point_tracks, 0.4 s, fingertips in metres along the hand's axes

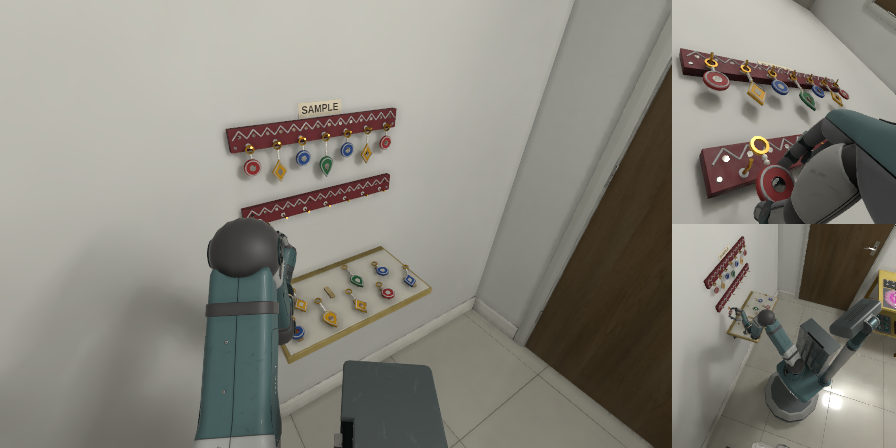R -184 49 829, -58 -52 63, 67 -74 1, 24, tips 15 20 124, 15 73 126, 6 45 63. Base. Head -86 32. Camera 1511, 0 -85 -53
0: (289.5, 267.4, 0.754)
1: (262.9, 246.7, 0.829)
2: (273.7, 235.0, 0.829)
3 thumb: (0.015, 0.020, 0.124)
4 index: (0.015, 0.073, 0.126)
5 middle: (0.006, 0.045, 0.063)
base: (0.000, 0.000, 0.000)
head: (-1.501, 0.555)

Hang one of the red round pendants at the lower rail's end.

0: (288.5, 266.1, 0.759)
1: (263.8, 243.7, 0.834)
2: (270.7, 236.0, 0.834)
3 thumb: (0.016, 0.034, 0.122)
4 index: (0.017, 0.058, 0.123)
base: (0.000, 0.000, -0.001)
head: (-1.499, 0.555)
